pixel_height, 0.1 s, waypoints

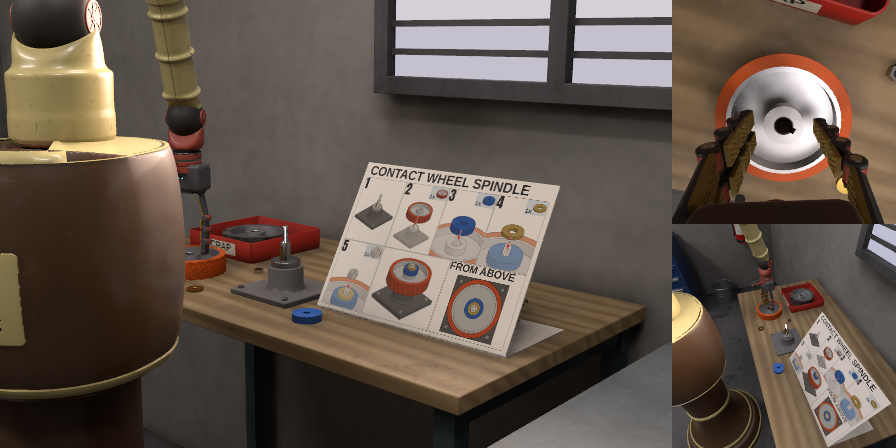R -322 451 1927, 0 100 -1, 90 0 -44, 66. Base. Camera 512, 0 21 98, 100 0 0

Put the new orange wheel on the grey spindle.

R188250046500500500500 B500499500
